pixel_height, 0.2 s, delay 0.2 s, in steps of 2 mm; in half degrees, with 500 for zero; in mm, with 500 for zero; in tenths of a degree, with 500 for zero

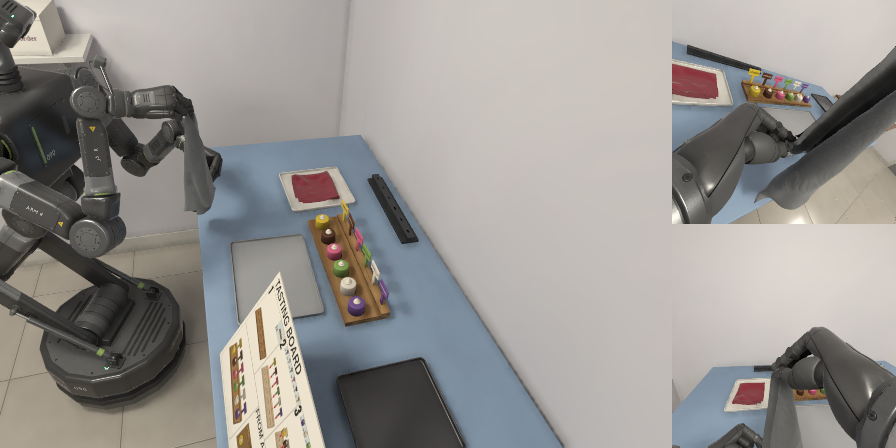R -342 522 1016, 43 62 65, 87 -48 -12, 0, tips 16 45 124, 25 49 125, 6 48 126, -10 43 56, -22 42 51. L -330 778 1063, 12 41 -91, -99 0 -13, 0, tips 17 -47 124, 27 -53 126, 5 -40 121, -10 -43 56, -22 -42 51. Base. Camera 1770, 5 66 75, 100 -7 0

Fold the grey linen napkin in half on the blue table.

R185104626501501498501t505534481i493483491m499483489r500500500l500500500 L208174500502502496501t502467481i491522490m498509494r500500500l500500500 B500500500
